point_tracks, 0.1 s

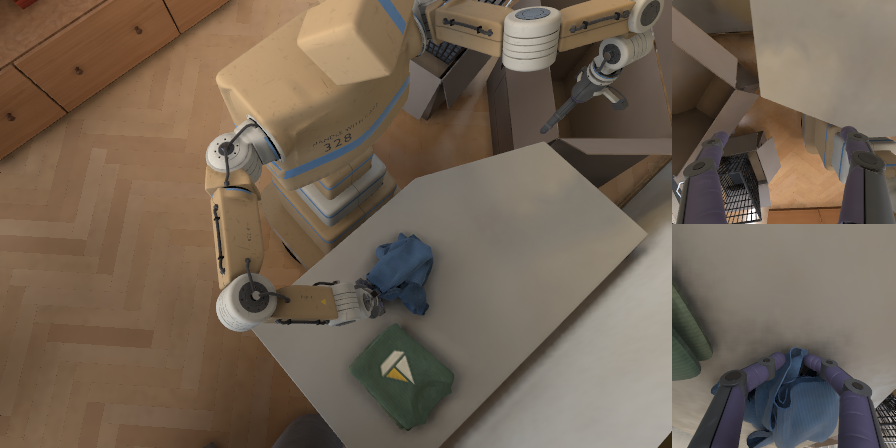R 106 198 1195, 30 8 95, -57 -79 24, 21, tips 0 -7 147, 0 31 146. L 558 -275 1082, 1 28 96, -76 63 -17, 126, tips 0 75 146, 0 -74 147. Base. Camera 1941, -2 -28 -96
0: (363.7, 300.7, 1.081)
1: (379.0, 303.1, 1.190)
2: (369.9, 290.4, 1.200)
3: (0.000, -0.007, 0.147)
4: (0.000, 0.031, 0.146)
10: (592.1, 80.9, 0.966)
11: (544.9, 127.6, 1.069)
12: (585.2, 92.2, 1.094)
13: (0.000, 0.075, 0.146)
14: (0.000, -0.074, 0.147)
base: (0.000, 0.000, 0.000)

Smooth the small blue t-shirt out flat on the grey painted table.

0: (363.1, 300.5, 1.084)
1: (377.5, 301.8, 1.194)
2: (369.7, 290.9, 1.203)
3: (0.000, -0.002, 0.146)
4: (0.000, 0.029, 0.146)
10: (592.1, 81.0, 0.966)
11: (544.9, 127.6, 1.069)
12: (585.2, 92.3, 1.094)
